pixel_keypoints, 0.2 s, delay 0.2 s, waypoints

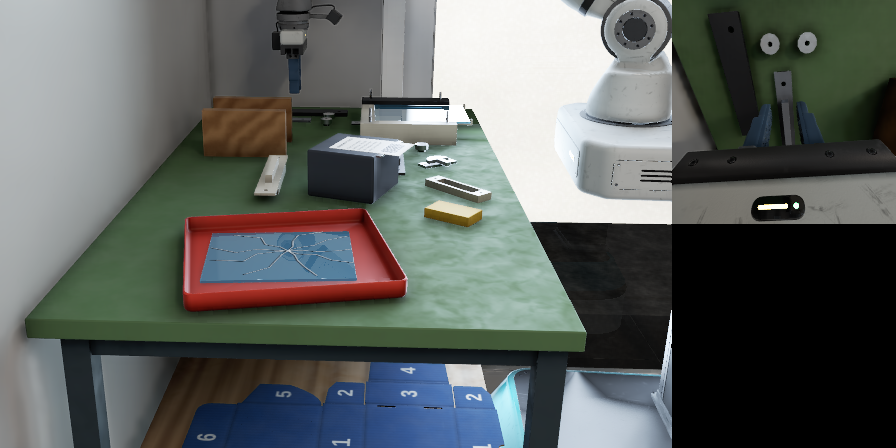R -86 -293 1747, 1 94 34, -4 34 -94, 29. Base. Camera 402, 0 -94 -34

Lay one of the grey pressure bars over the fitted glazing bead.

R430218503434300504431307504 B500500500
